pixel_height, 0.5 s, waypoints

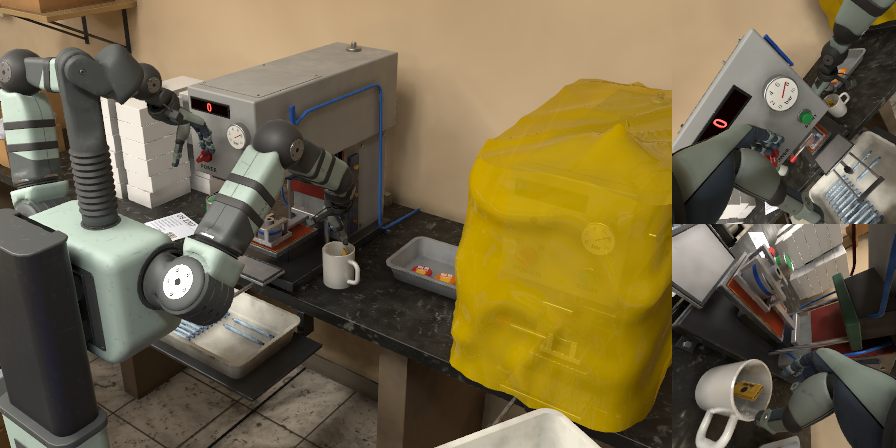R 10 791 1512, 28 95 12, -36 -1 93, 34, tips 13 7 105, 12 72 105, 6 36 61, -8 34 55. L -298 542 1394, 0 100 0, -60 0 -80, 81, tips 13 10 103, 18 -89 104, 3 -89 105, -11 -90 102. Camera 1028, 0 45 89, 100 0 0

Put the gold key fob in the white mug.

R324233275493500518517t500489500i500511500m500500500r500500500 L192154486500500500500
